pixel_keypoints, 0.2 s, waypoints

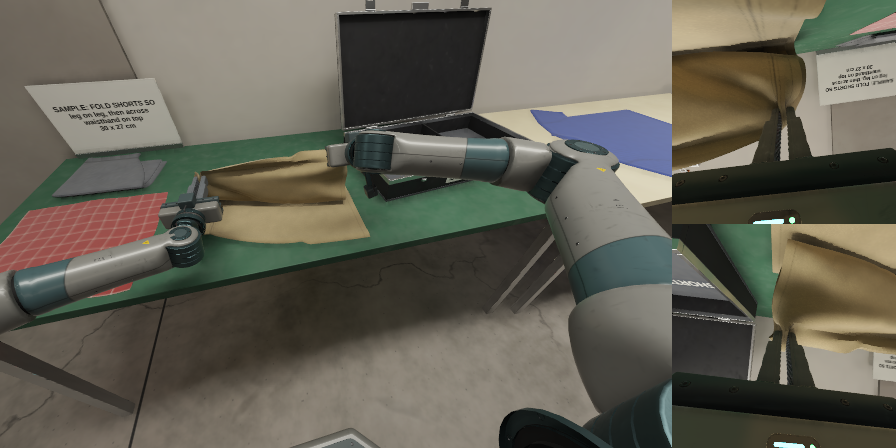R 12 -198 719, -22 -25 94, -97 17 -19, 9. L -385 -119 726, -25 -65 72, -97 16 -18, 10. Base. Head -14 43. Camera 524, 0 -73 -68

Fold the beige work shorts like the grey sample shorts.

R519418484510418488503420490 L358482487361448498369446495
